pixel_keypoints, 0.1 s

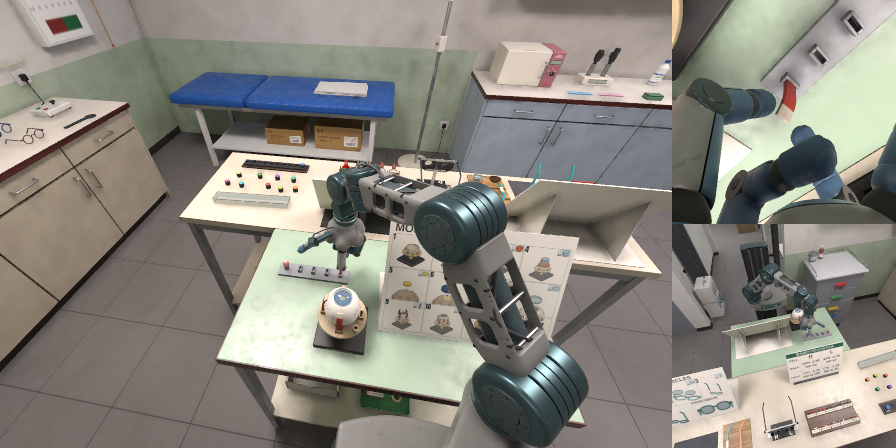R 24 102 821, 0 72 69, 18 -68 71, 26, tips 0 -23 157, 126 0 136, 0 22 157, 24 0 98. Base. Camera 732, 0 -72 -69

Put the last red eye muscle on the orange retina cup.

R508510507506565503508544510t500500500i500500500m500500500r500500501 B500500500
